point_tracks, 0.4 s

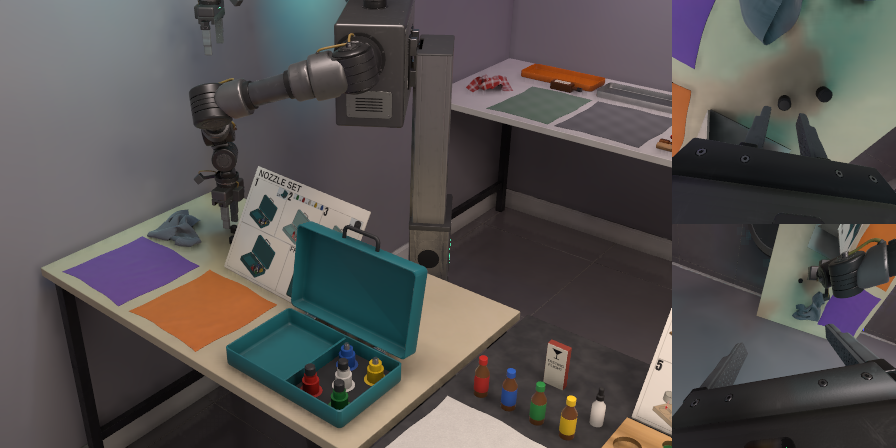R -348 -512 2413, 2 88 47, -15 47 -87, 110. L -310 -8 2484, 2 88 47, 39 -44 81, 36. Base. Camera 1230, -2 -88 -47
0: (209.6, 1.7, 2.357)
1: (219.3, 37.6, 2.470)
2: (206.9, 50.5, 2.357)
10: (226.4, 183.2, 2.427)
11: (234.3, 216.0, 2.506)
12: (224.8, 224.3, 2.461)
base: (0.000, 0.000, 0.000)

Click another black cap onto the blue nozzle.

10: (228.1, 194.4, 2.445)
11: (235.8, 226.7, 2.524)
12: (226.4, 235.1, 2.479)
